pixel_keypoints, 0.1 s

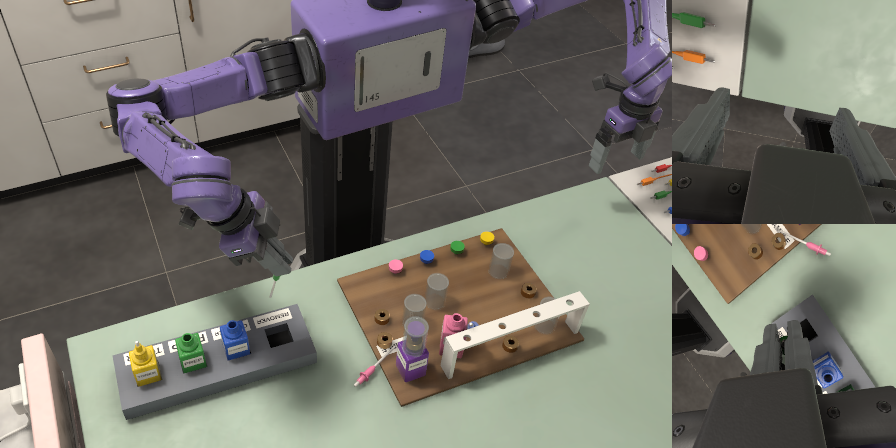R -86 61 1153, 47 57 67, -10 79 -60, 8. L 561 -132 1482, 0 68 73, -91 30 -28, 94. Base. Camera 1971, 0 -68 -73

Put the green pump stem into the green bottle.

R343513489397566484396583488 L796329500755412500801389500 B500500500
